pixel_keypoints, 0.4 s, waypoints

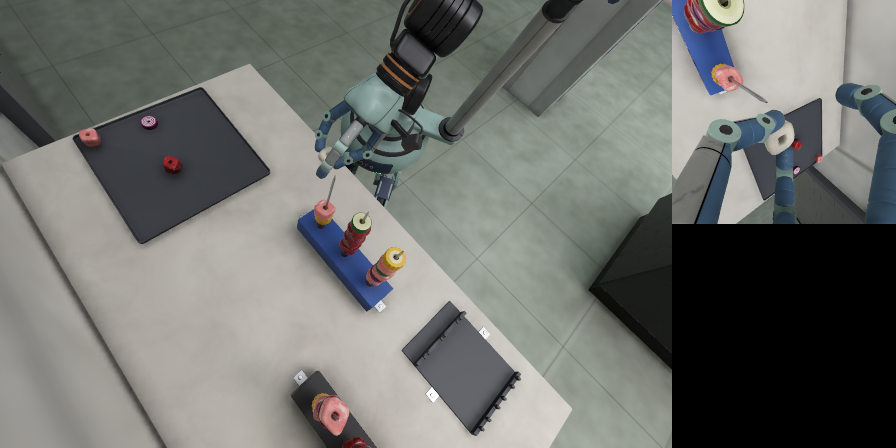R -3 -112 541, -56 64 53, -81 -30 -50, 52, tips 0 -8 147, 50 29 147, -31 19 148. Base. Camera 743, 16 -41 -90

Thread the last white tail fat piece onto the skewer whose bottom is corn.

R547350525515440515490422530t500503499i500500500m506496499 B500500500
